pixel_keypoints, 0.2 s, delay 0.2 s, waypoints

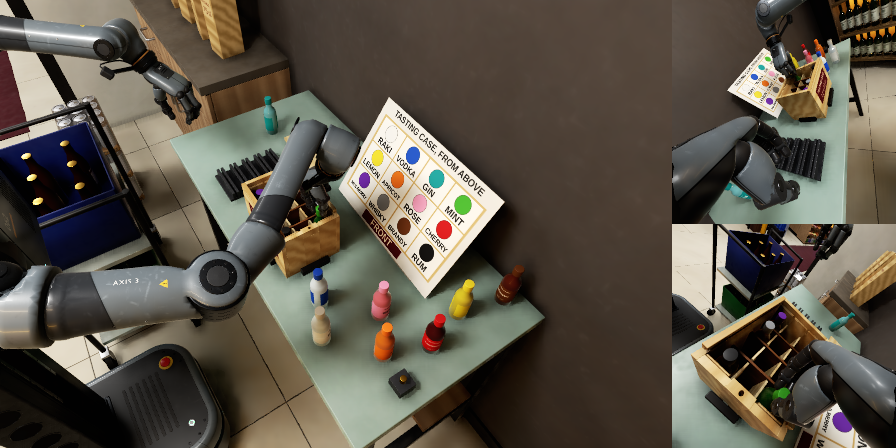R -42 -37 1020, 14 75 64, -62 -44 65, 12, tips 16 30 123, 24 56 124, 6 60 124, -13 42 57. L -407 -283 1131, 1 64 77, -97 -18 16, 34, tips 17 -21 123, 26 -72 124, 6 -72 124, -13 -40 66. Base. Camera 911, -1 -64 -77

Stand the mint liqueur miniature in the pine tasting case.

R471416512484482511479477504t502520494i499491497m500492497r500501500 L331276498335336499356340498t500500500i500500500m500500500r500500500 B500500500
